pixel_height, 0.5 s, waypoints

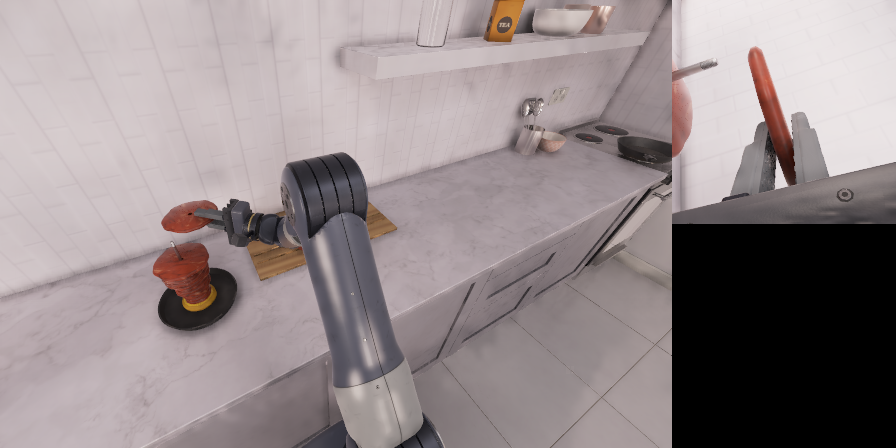R -333 425 546, -98 -9 16, 9 -100 0, 16. Base. Camera 701, 0 63 77, 100 0 0

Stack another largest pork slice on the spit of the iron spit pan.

R183231260501488503499 B500500500
